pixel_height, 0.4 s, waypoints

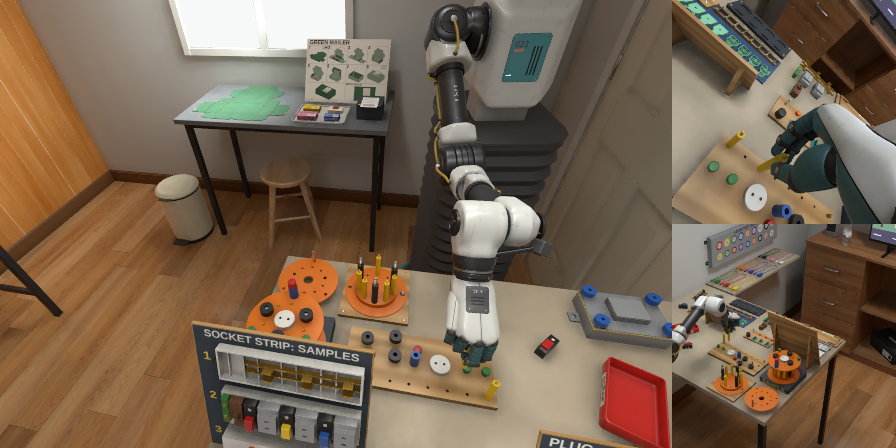R 211 557 308, -1 100 0, -11 0 -99, 3, tips 15 39 125, 24 58 126, 6 56 126, -10 41 58, -22 41 53. Base. Camera 685, -2 65 76, 100 4 0

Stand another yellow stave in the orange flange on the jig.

R441298158500532500497t500509498i499494498m500496499r499501499l500500500 B500500500
